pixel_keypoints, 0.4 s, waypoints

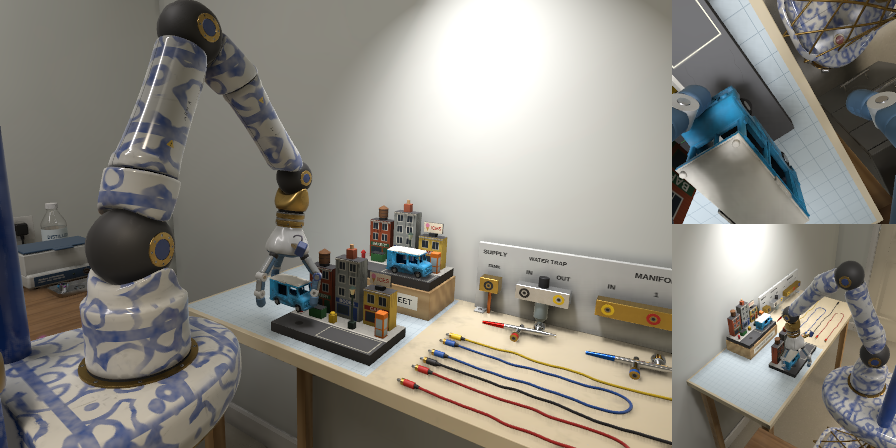R -113 152 886, -11 99 7, -99 -11 11, 114, tips 0 -67 146, 51 29 147, -59 35 146. Base. Camera 1206, 1 -98 -19

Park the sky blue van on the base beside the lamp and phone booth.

R487535432512630434451618431t500507500i498499500m509492501 B500500500
